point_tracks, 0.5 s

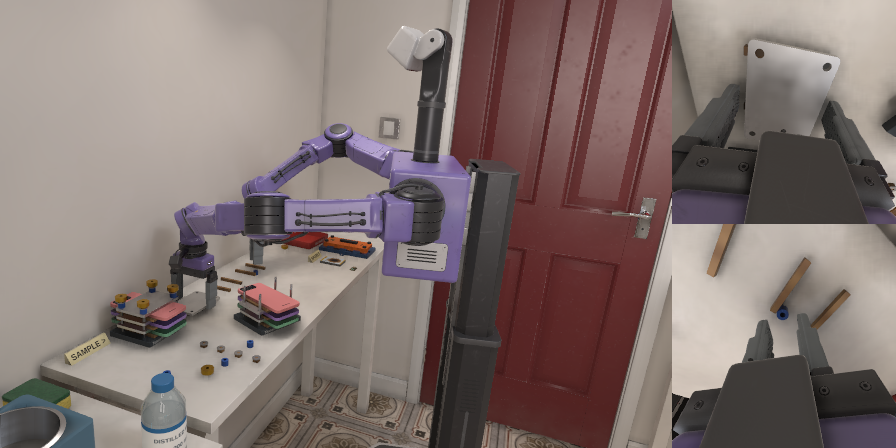R -244 105 1487, -6 96 27, -40 -27 88, 29. L -365 193 1252, -6 96 27, 92 16 -35, 93. Base. Camera 566, 6 -96 -27
0: (256.0, 219.5, 1.455)
1: (257.2, 260.0, 1.466)
2: (253.1, 254.6, 1.509)
10: (192.5, 254.0, 1.220)
11: (211.5, 302.6, 1.232)
12: (175.6, 293.4, 1.272)
base: (0.000, 0.000, 0.000)

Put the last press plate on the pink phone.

0: (256.0, 219.5, 1.455)
1: (257.3, 260.0, 1.466)
2: (253.2, 254.6, 1.509)
10: (192.3, 252.2, 1.218)
11: (207.6, 300.0, 1.235)
12: (179.1, 292.7, 1.266)
